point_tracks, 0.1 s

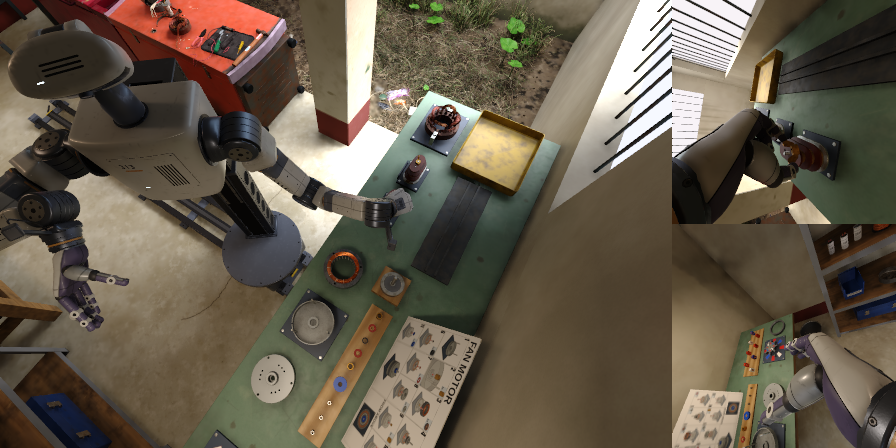R -483 167 646, 79 58 19, -60 80 5, 96, tips 15 -12 123, 21 106 124, 4 106 125, -13 107 122, -28 104 102. L 192 -54 1028, -12 -3 99, -94 31 -10, 23, tips 15 -21 124, 15 -73 125, 6 -44 67, -10 -41 60, -22 -40 55. Base. Camera 1082, -5 -38 -92
0: (50.7, 270.8, 0.624)
1: (121.1, 280.7, 0.643)
2: (90.2, 323.9, 0.649)
3: (0.015, -0.012, 0.123)
4: (0.021, 0.106, 0.124)
5: (0.004, 0.106, 0.125)
6: (-0.013, 0.107, 0.122)
7: (-0.028, 0.104, 0.102)
10: (404.5, 205.9, 0.909)
11: (386.3, 208.8, 1.026)
12: (398.1, 204.9, 1.031)
13: (0.015, -0.021, 0.124)
14: (0.015, -0.073, 0.125)
15: (0.006, -0.044, 0.067)
16: (-0.010, -0.041, 0.060)
17: (-0.022, -0.040, 0.055)
base: (0.000, 0.000, 0.000)

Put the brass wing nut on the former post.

0: (50.7, 271.0, 0.624)
1: (121.1, 280.9, 0.643)
2: (90.2, 324.0, 0.649)
10: (404.4, 206.5, 0.908)
11: (388.7, 202.4, 1.024)
12: (396.7, 200.5, 1.026)
13: (0.015, -0.026, 0.123)
14: (0.016, -0.068, 0.125)
15: (0.006, -0.044, 0.068)
16: (-0.011, -0.041, 0.060)
17: (-0.021, -0.040, 0.055)
